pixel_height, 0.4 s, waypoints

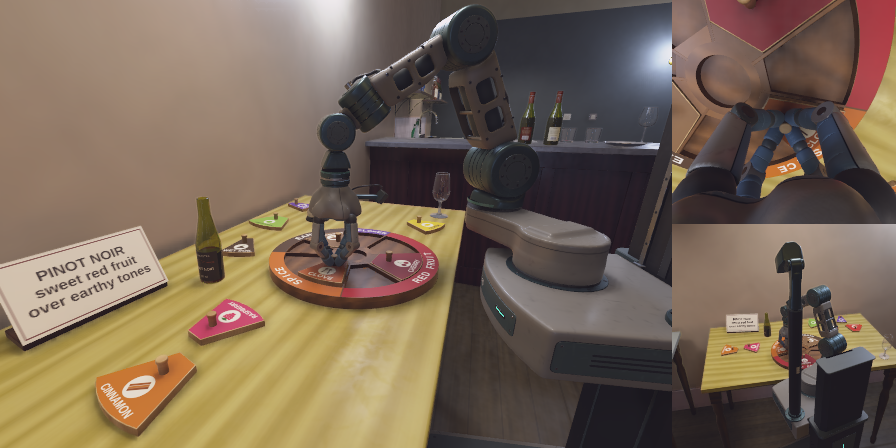R -4 288 657, -1 100 -1, -68 -2 -73, 7, tips 0 -12 156, 14 0 156, 0 14 156, -11 0 157. Base. Camera 342, 0 31 95, 100 0 0

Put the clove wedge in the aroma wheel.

R333259047500500500493t500510495i480500488m500482489r520500488 B500500500
